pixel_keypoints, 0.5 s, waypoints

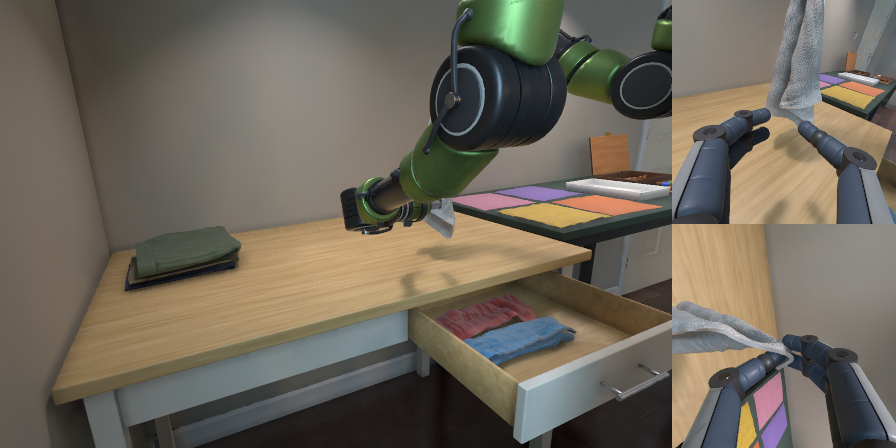R 266 -309 966, -43 34 84, -24 -94 26, 0, tips 0 -5 142, 12 7 144, -12 7 144. L 189 -52 885, 33 -12 94, 94 5 -33, 30, tips 0 24 145, 12 -23 147, -12 -23 147. Base. Camera 1184, -5 -96 -26

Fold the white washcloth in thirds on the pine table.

R636272500t500518490i500485493m500484492 L571471500591466499567465501t500500500i500500500m500500500 B500500500
